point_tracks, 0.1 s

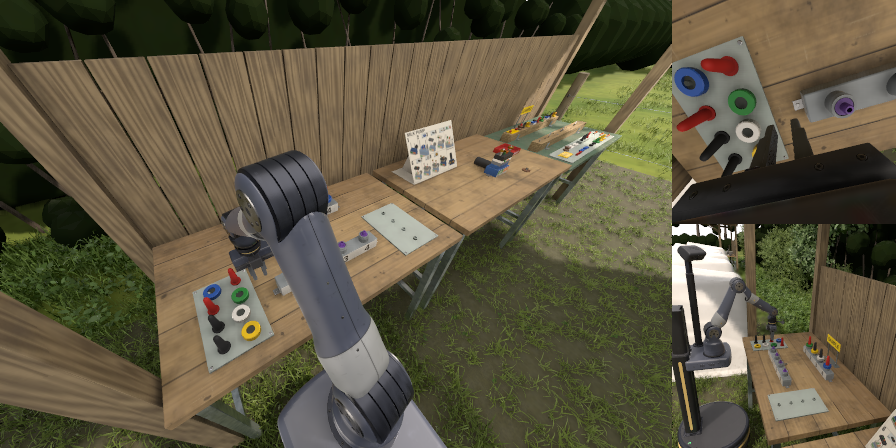R -247 160 724, 0 75 67, 84 -36 40, 22. Base. Camera 1578, 0 -74 -67
0: (248.8, 247.5, 0.644)
1: (252.1, 275.4, 0.716)
2: (264.7, 269.6, 0.733)
base: (0.000, 0.000, 0.000)

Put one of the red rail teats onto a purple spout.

0: (249.0, 247.5, 0.644)
1: (252.2, 275.4, 0.716)
2: (264.8, 269.6, 0.733)
base: (0.001, 0.029, -0.002)
